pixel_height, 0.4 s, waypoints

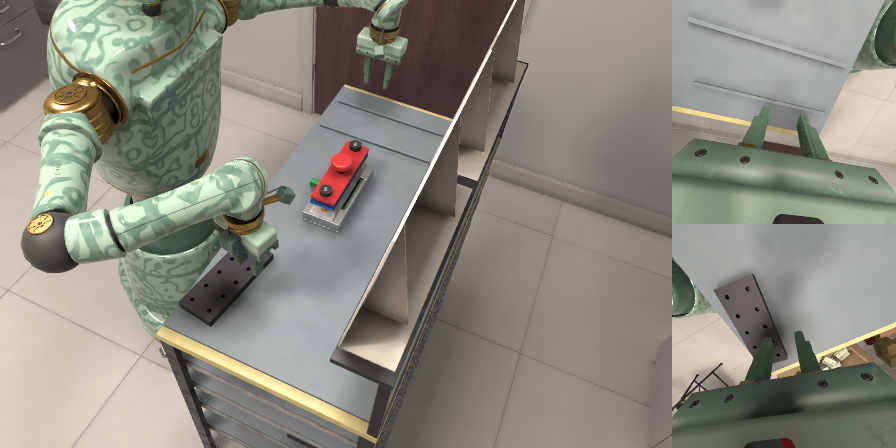R -120 855 605, 0 100 0, 77 0 -64, 30. L 139 851 1163, -2 100 -1, -92 -1 40, 39. Base. Camera 984, 3 77 63, 100 -4 0

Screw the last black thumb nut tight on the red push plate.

R249262128 L378075130501497499500 B500500500
